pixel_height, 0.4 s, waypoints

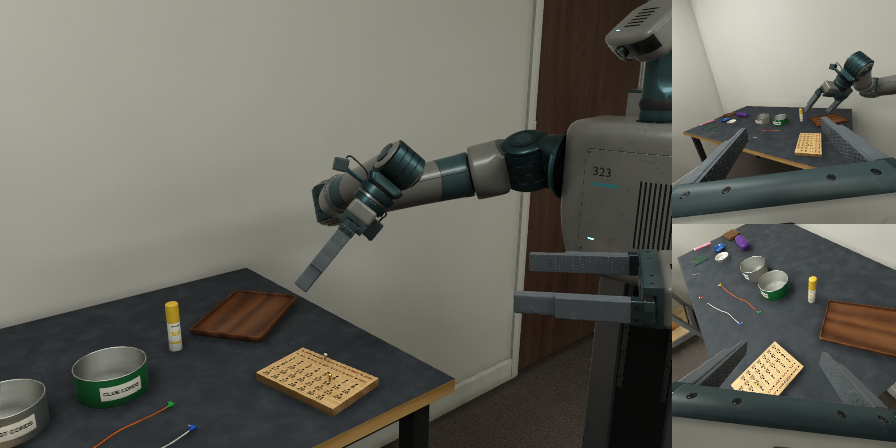R -56 378 997, -64 75 -16, 5 25 97, 128. L 237 268 684, -91 9 41, 41 -2 91, 128. Camera 545, -1 27 96, 100 2 0

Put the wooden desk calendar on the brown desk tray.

R317302138506539471500 L531279277500500500500
